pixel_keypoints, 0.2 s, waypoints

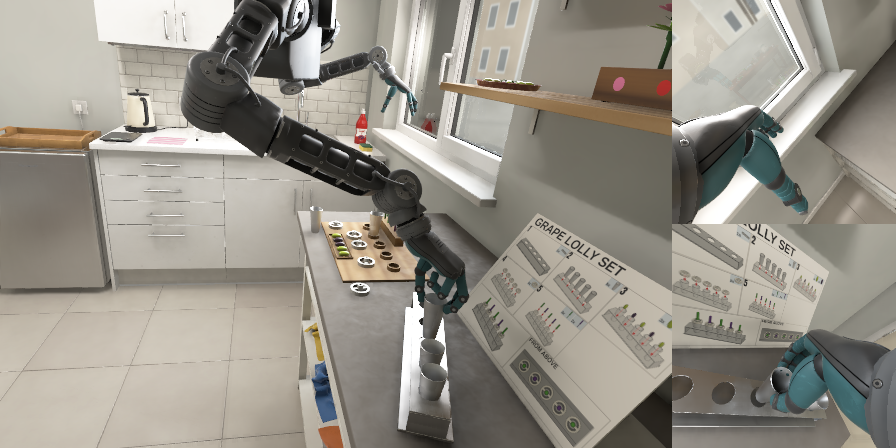R 190 145 775, -8 93 36, 84 26 -47, 36, tips 15 20 124, 24 71 125, 7 71 125, -10 43 56. L 247 -448 1624, -8 92 37, -98 -14 12, 96, tips 15 12 123, 21 -106 124, 4 -106 125, -13 -107 122. Base. Camera 553, 8 -92 -37

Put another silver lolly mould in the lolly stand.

R609533501588612498608623507t501511498i499495499m500495498r500499500 B500500500
